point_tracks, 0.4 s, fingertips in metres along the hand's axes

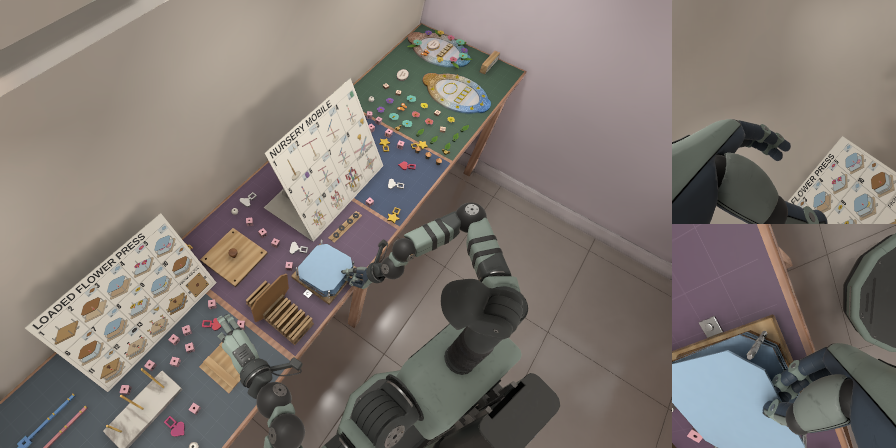R 30 162 1487, -92 -12 36, 21 64 74, 0, tips 11 33 104, 20 45 105, 5 46 105, -8 36 47. L -238 250 1040, -47 -10 88, 42 85 32, 63, tips 12 -1 105, 20 -77 105, 5 -77 106, -8 -34 55. Base. Camera 1407, 4 -53 -84
0: (379.2, 278.0, 1.443)
1: (343.7, 270.4, 1.480)
2: (344.8, 273.8, 1.494)
3 thumb: (0.011, 0.033, 0.104)
4 index: (0.020, 0.045, 0.105)
5 middle: (0.005, 0.046, 0.105)
6 ring: (-0.008, 0.036, 0.047)
10: (247.2, 349.5, 0.935)
11: (240.2, 345.3, 1.053)
12: (222.5, 317.4, 1.027)
13 thumb: (0.012, -0.001, 0.105)
14 index: (0.020, -0.077, 0.105)
15 middle: (0.005, -0.077, 0.106)
16 ring: (-0.008, -0.034, 0.055)
base: (0.000, 0.000, 0.000)

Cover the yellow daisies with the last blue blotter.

0: (379.2, 278.1, 1.443)
1: (343.5, 269.9, 1.478)
2: (345.0, 274.2, 1.496)
3 thumb: (0.012, 0.032, 0.104)
4 index: (0.019, 0.049, 0.105)
5 middle: (0.005, 0.050, 0.105)
10: (247.1, 349.5, 0.935)
11: (240.2, 345.4, 1.053)
12: (222.5, 317.4, 1.027)
13 thumb: (0.013, -0.001, 0.105)
14 index: (0.020, -0.076, 0.105)
16 ring: (-0.008, -0.034, 0.056)
